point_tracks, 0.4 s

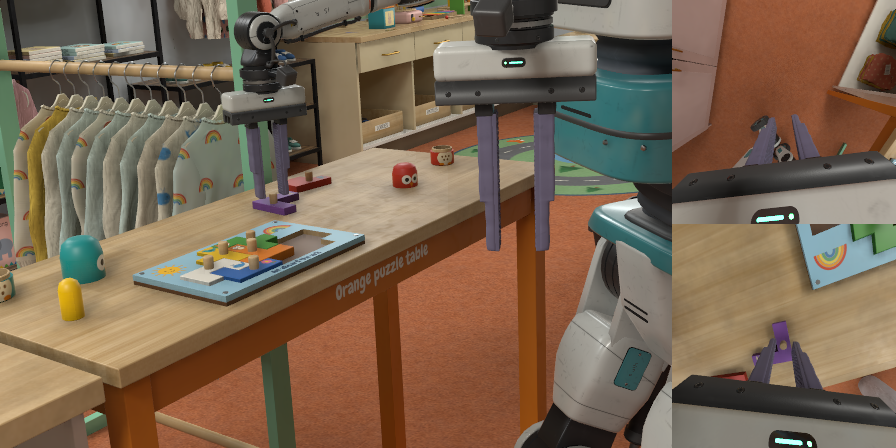R -107 -59 1647, 7 96 28, -91 17 -37, 29. L 158 9 858, 7 96 28, -98 1 21, 29. Camera 430, -7 -96 -28
0: (264.3, 116.4, 1.613)
1: (284.5, 185.4, 1.656)
2: (256.8, 190.1, 1.637)
10: (514.3, 95.6, 0.825)
11: (488.1, 233.4, 0.863)
12: (546.1, 233.0, 0.853)

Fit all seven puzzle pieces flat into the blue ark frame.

0: (265.1, 123.4, 1.616)
1: (285.3, 192.0, 1.658)
2: (257.6, 196.8, 1.640)
10: (514.4, 95.9, 0.825)
11: (488.2, 233.7, 0.863)
12: (546.2, 233.3, 0.853)
